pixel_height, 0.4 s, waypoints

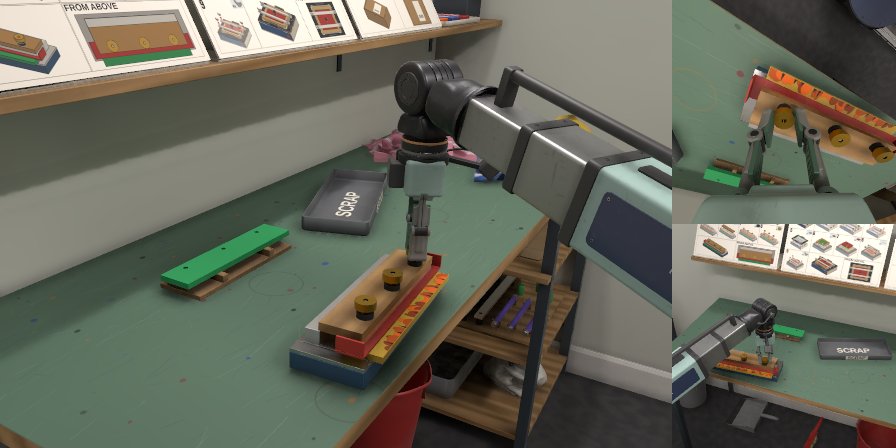R 128 373 889, 0 100 0, 2 0 -100, 26. Base. Camera 469, 1 36 93, 100 -3 0

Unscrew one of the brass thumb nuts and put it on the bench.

R415244097500374500494 B500500500
